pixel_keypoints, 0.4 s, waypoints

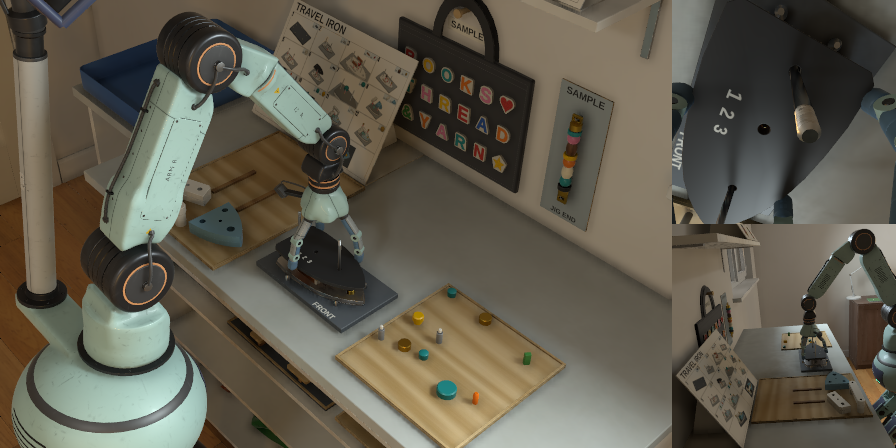R -22 45 1866, 0 79 62, 78 -39 49, 131, tips 0 -80 146, 61 35 148, -61 34 149. Base. Camera 1261, 0 -78 -62

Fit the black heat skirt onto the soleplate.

R487465503461559505514517501t500523505i494486502m506486501
